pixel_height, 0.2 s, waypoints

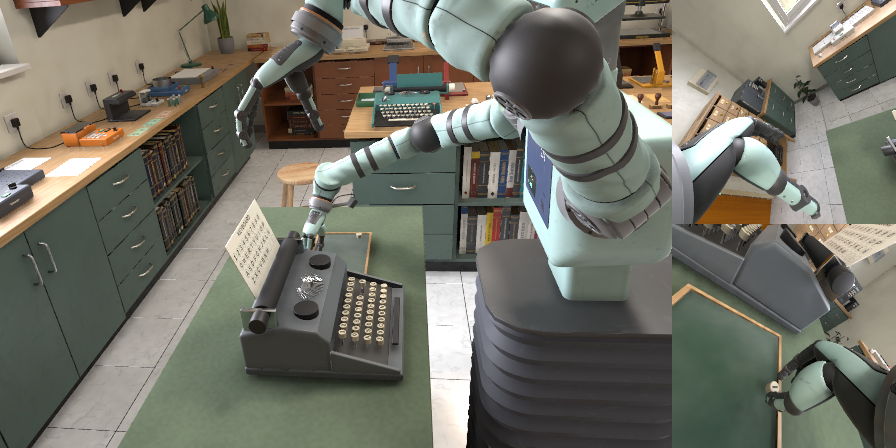R -103 718 1229, 0 100 0, -58 0 -81, 11, tips 13 23 104, 13 57 106, 5 36 62. L -83 202 664, 0 100 0, 92 0 39, 81, tips 13 10 103, 18 -89 104, 3 -90 105. Base. Camera 746, -3 46 89, 100 7 0

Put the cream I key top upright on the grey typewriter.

R316252025500500500501t500500500i500500500m500500500 L282130545 B500500500
